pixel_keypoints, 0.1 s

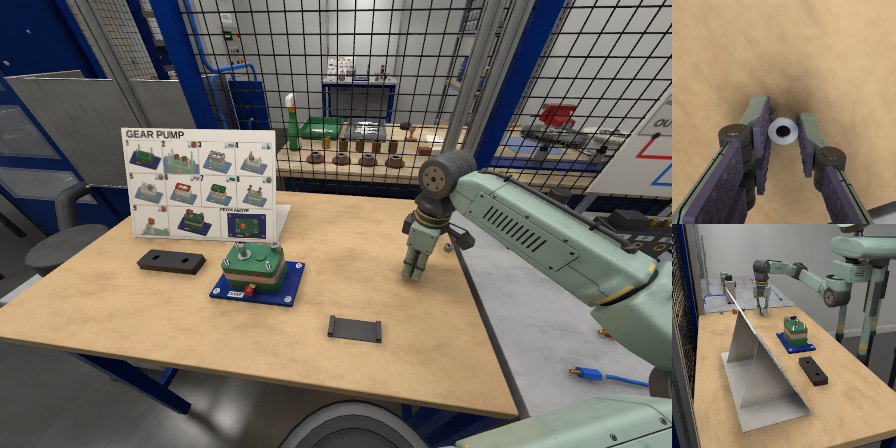R 188 104 536, 0 77 63, 56 -52 64, 19. Base. Camera 1295, 0 -78 -63

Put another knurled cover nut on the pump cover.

R591501485576564498579555476 B500500500
